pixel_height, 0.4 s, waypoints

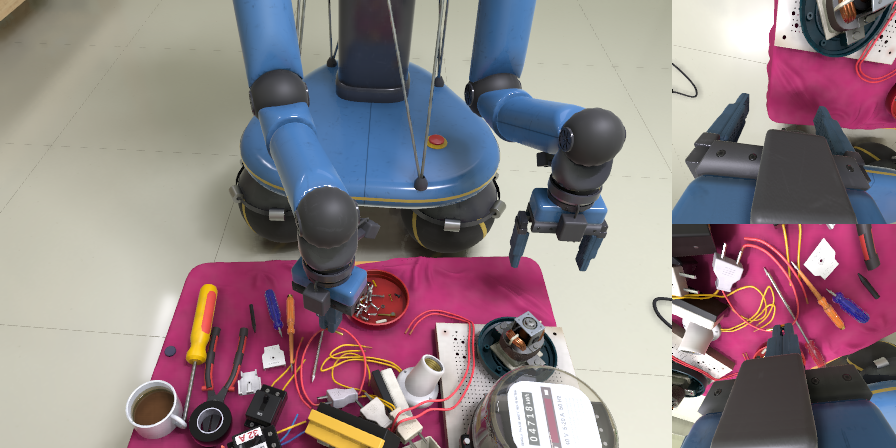R -11 668 435, 1 100 0, -88 0 48, 4. L 335 631 524, 1 100 -9, -100 2 9, 94. Camera 732, 0 72 69, 100 0 0

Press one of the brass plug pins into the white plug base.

R271353059500558501496 L547257100
